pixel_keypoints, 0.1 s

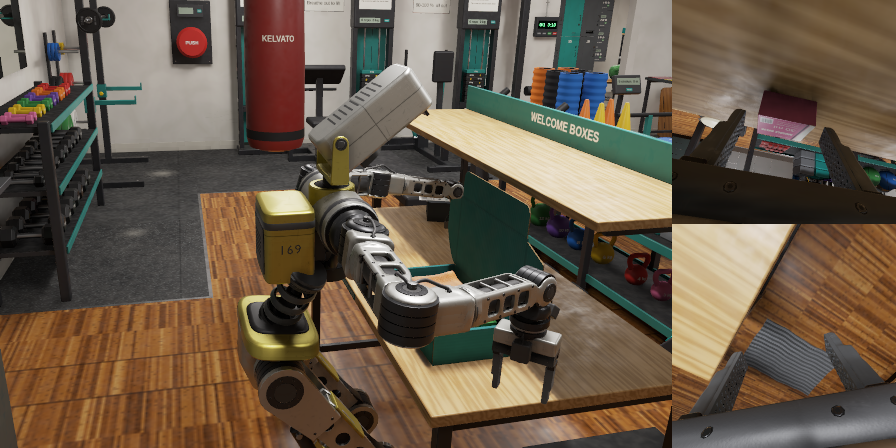R 344 306 1179, -2 94 33, 85 19 -48, 80. L 494 30 2110, 59 67 46, -33 -32 89, 77. Base. Camera 750, 2 -94 -33

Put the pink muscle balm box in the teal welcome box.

R690658500 L631481504641510502656523507 B500500500
